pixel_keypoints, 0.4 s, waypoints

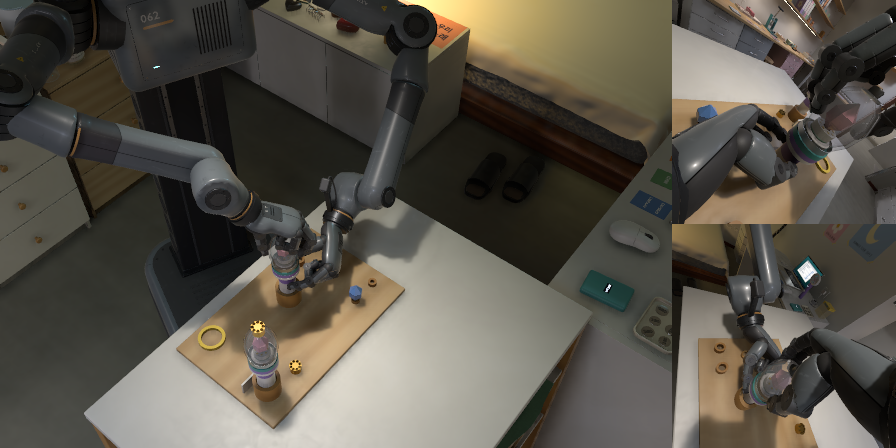R -98 44 1420, 1 65 76, 100 -8 5, 50, tips 16 12 124, 26 79 125, 6 78 125, -14 43 56. L -90 105 1499, -86 51 2, -45 -78 43, 14, tips 17 -26 123, 25 -67 124, 6 -45 63, -14 -43 57. Camera 1279, -1 -65 -76

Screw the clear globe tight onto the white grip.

R443469502434528507461539496t506525496i499486498m500488497r500500500 L506532500453572498457584502t509461484i497538480m500500500r500501500
